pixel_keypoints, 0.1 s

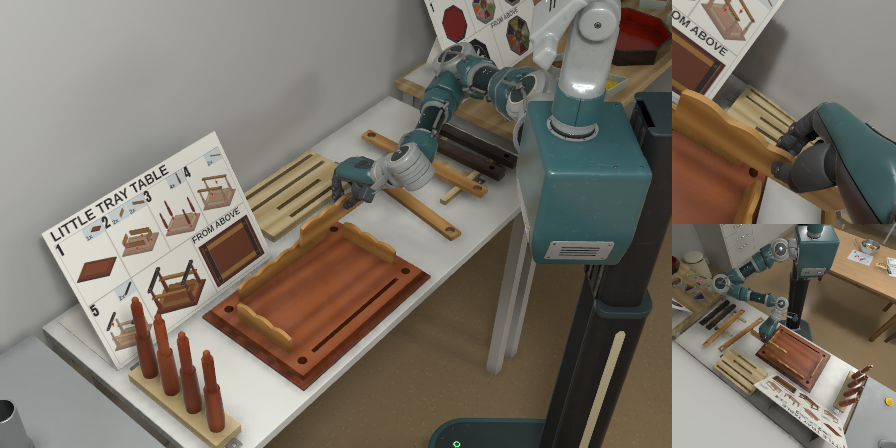R 16 -48 1825, -21 60 77, -73 -62 29, 3, tips 14 38 124, 21 56 126, 4 56 126, -10 40 66, -21 39 60. Base. Camera 1308, 1 -75 -66

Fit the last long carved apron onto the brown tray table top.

R521420489512480490506472489t500513496i500496499m500493497l500500500 B500500500
